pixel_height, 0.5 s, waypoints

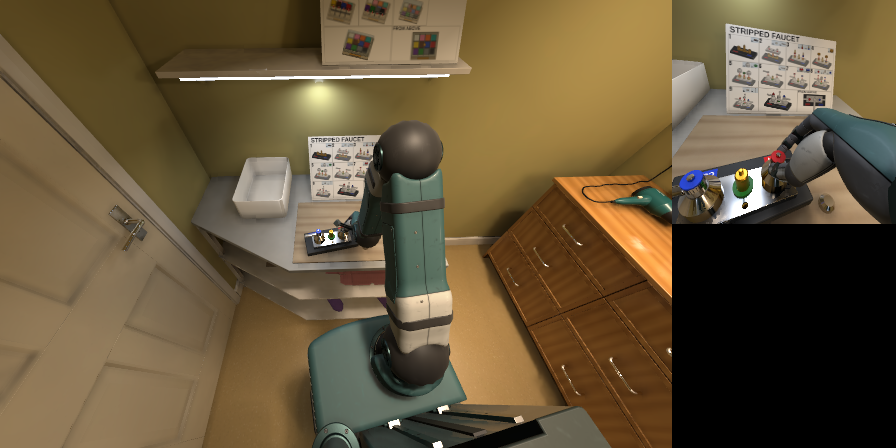R 33 712 551, -48 84 25, 44 -2 90, 7, tips 15 31 124, 16 61 125, 7 44 64. Base. Head -12 52. Camera 821, 0 78 62, 100 0 0

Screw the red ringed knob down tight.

R344226108521523536493t502512497i501488497m500500499 B500500500
